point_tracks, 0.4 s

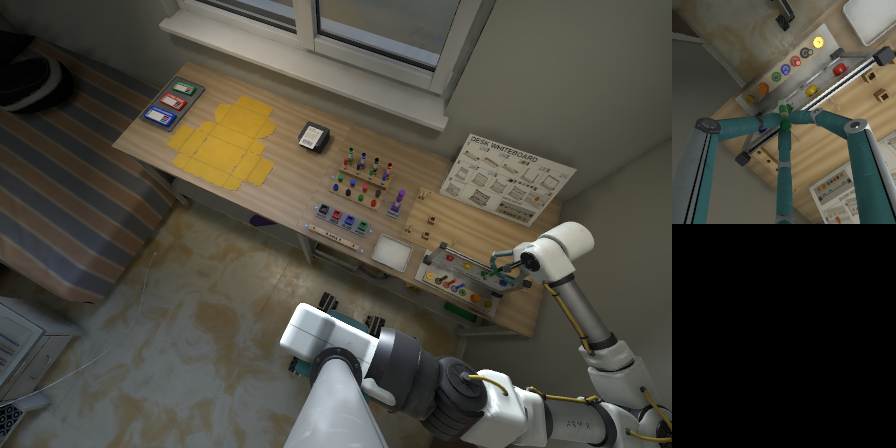R 515 147 933, 1 36 93, 10 -93 36, 8, tips 0 -9 200, 10 6 201, -9 6 200. Base. Camera 1252, -1 -36 -93
0: (520.5, 260.2, 0.821)
1: (498.9, 274.0, 0.928)
2: (498.0, 265.2, 0.938)
3: (0.000, -0.009, 0.200)
4: (0.010, 0.006, 0.201)
5: (-0.009, 0.006, 0.200)
base: (0.000, 0.000, 0.000)

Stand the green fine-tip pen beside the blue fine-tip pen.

0: (500.9, 277.4, 0.919)
1: (482.3, 286.2, 1.028)
2: (483.4, 280.8, 1.035)
3: (0.000, -0.002, 0.197)
4: (0.003, 0.000, 0.198)
5: (-0.002, 0.000, 0.197)
